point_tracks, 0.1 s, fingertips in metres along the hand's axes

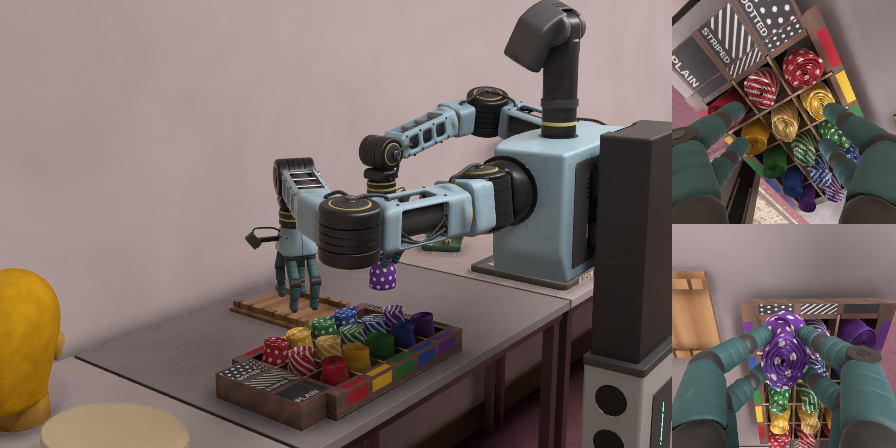R 96 69 1886, 3 97 26, 77 14 -63, 20, tips 19 -18 131, 19 19 132, -19 18 131, -19 -19 131. L -69 130 1651, 1 97 25, -30 -24 92, 66, tips 19 41 131, 19 -41 131, -19 -41 131, -19 41 131. Base. Camera 1536, -2 -97 -25
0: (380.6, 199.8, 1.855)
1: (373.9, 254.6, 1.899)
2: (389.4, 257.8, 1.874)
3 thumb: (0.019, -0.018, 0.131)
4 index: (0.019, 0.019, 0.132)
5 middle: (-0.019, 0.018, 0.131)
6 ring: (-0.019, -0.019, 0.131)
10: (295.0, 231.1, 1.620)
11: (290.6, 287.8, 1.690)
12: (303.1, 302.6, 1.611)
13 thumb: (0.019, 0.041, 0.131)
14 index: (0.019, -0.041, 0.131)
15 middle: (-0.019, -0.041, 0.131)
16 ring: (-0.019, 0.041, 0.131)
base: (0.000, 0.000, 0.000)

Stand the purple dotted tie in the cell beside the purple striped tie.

0: (367.1, 226.1, 1.849)
1: (362.6, 281.1, 1.888)
2: (372.3, 283.5, 1.872)
3 thumb: (0.019, -0.013, 0.129)
4 index: (0.019, 0.011, 0.130)
5 middle: (-0.019, 0.012, 0.129)
6 ring: (-0.019, -0.013, 0.129)
10: (294.9, 231.2, 1.620)
11: (290.5, 287.9, 1.691)
12: (303.1, 302.8, 1.611)
15 middle: (-0.019, -0.042, 0.131)
16 ring: (-0.019, 0.042, 0.131)
